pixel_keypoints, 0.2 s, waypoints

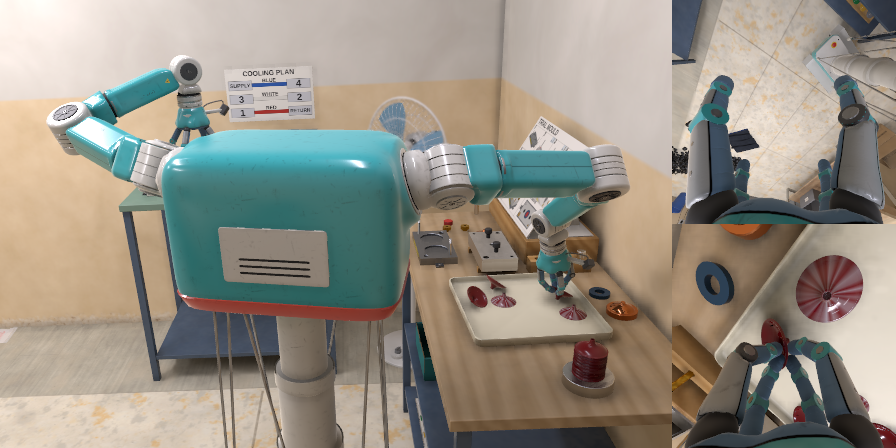R 561 161 1569, 26 80 54, -97 24 11, 8, tips 0 -12 123, 14 0 123, 0 10 124, -7 0 124. L -352 -171 1561, 5 93 37, 98 4 -21, 126, tips 0 73 123, 73 0 123, 0 -73 123, -73 0 123. Base. Camera 796, -5 -93 -37

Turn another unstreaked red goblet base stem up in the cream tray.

R718529502722588498714589497t500511495i484500492m500485491r515500490 L355327500 B500500500
